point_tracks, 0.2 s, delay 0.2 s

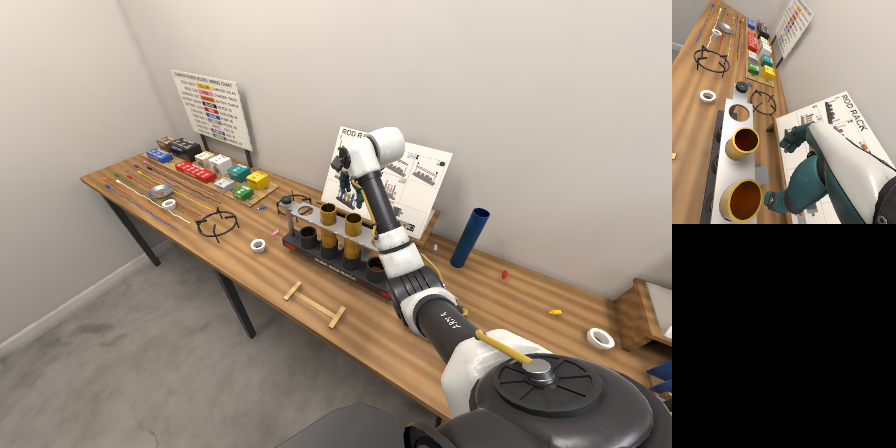R 47 -81 744, 1 74 67, -41 -61 67, 67, tips 15 6 124, 24 88 126, 6 88 126, -10 41 66, -22 39 60. Base. Head -28 42. Camera 763, 0 -74 -67
0: (352.9, 157.7, 0.663)
1: (358.3, 203.5, 0.715)
2: (344.7, 187.5, 0.773)
3: (0.015, 0.006, 0.124)
4: (0.024, 0.088, 0.126)
5: (0.006, 0.088, 0.126)
6: (-0.010, 0.041, 0.066)
7: (-0.022, 0.039, 0.060)
base: (0.000, 0.000, 0.000)
head: (-0.487, 0.733)

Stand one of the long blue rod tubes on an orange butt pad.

0: (385.0, 155.6, 0.662)
1: (383.1, 202.4, 0.711)
2: (376.7, 185.0, 0.775)
4: (0.024, 0.087, 0.126)
5: (0.006, 0.088, 0.125)
7: (-0.021, 0.039, 0.060)
